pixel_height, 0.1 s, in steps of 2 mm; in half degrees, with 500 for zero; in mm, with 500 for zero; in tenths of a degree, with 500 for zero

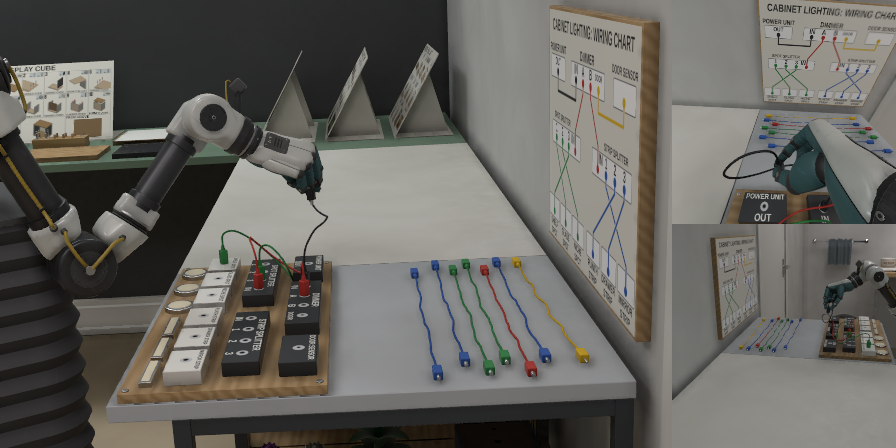R -66 359 1635, 25 82 51, 95 -12 -29, 2, tips 15 35 124, 16 58 126, 7 45 63, -10 43 56, -22 42 51. Base. Camera 1363, -1 25 97, 100 6 0

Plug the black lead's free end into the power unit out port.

R305215474514503507498t501507498i501492498m500500501r500499501l501499501 B500500500
